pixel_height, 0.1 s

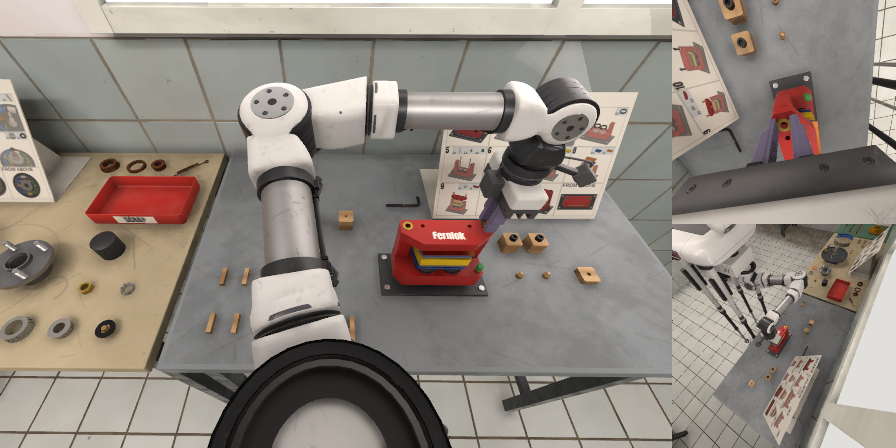R 288 436 350, 0 100 0, -1 0 -100, 18. Base. Head -3 52. Camera 604, 0 79 62, 100 0 0

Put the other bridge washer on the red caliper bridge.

R488222162500500500495 B500500500
